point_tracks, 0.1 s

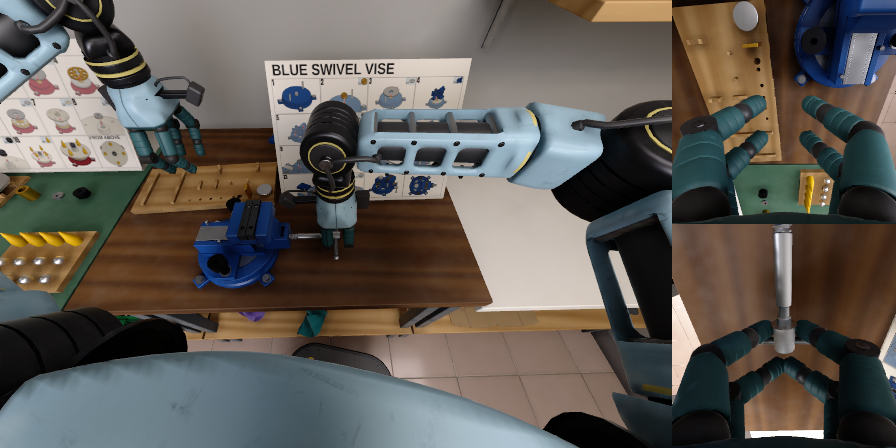R 6 22 454, 5 56 83, 0 -83 56, 15, tips 19 -15 130, 19 16 130, -19 5 127, -19 -6 126. L -279 -122 413, 0 56 83, 1 83 -56, 30, tips 19 23 131, 19 -23 131, -19 -23 131, -19 23 131. Base. Camera 455, 0 -56 -83
0: (334.9, 194.5, 0.354)
1: (338.2, 241.4, 0.444)
2: (338.0, 226.4, 0.463)
3: (0.019, -0.015, 0.130)
4: (0.019, 0.016, 0.130)
5: (-0.019, 0.005, 0.127)
6: (-0.019, -0.006, 0.126)
10: (135.2, 88.0, 0.314)
11: (178.5, 166.0, 0.399)
12: (188.4, 148.0, 0.427)
13: (0.019, 0.023, 0.131)
14: (0.019, -0.023, 0.131)
15: (-0.019, -0.023, 0.131)
16: (-0.019, 0.023, 0.131)
base: (0.000, 0.000, 0.000)

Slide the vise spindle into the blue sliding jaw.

0: (330.4, 194.4, 0.353)
1: (334.8, 238.1, 0.447)
2: (334.8, 229.5, 0.458)
3: (0.019, 0.000, 0.124)
4: (0.019, -0.008, 0.119)
5: (-0.019, -0.007, 0.120)
6: (-0.019, 0.007, 0.119)
10: (135.3, 88.0, 0.314)
11: (178.7, 165.9, 0.400)
12: (188.4, 148.1, 0.427)
